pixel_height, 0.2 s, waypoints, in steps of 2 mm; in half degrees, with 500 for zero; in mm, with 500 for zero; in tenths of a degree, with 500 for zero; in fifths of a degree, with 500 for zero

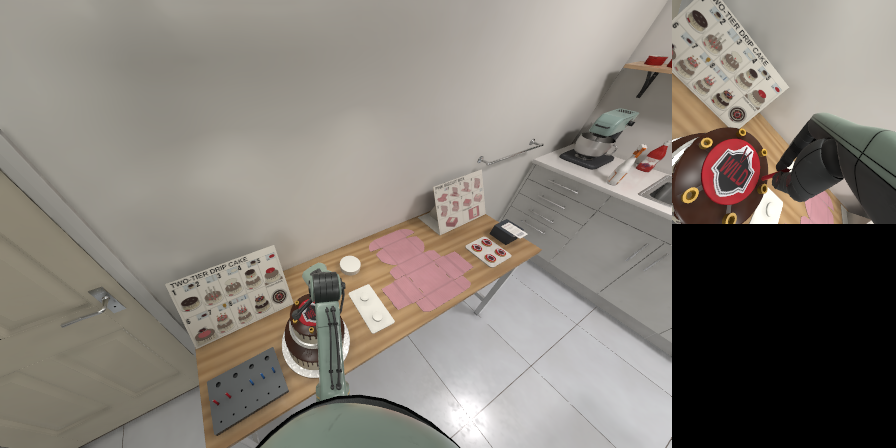R -49 728 456, 23 97 13, -48 0 88, 0, tips 20 43 149, 22 65 151, 8 52 82, -13 49 72. Base. Head 13 42. Camera 1816, 0 67 74, 100 0 0

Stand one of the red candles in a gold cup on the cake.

R323292543500500500500t501504499i501495498m500500500r500500501 B501500500 E500500
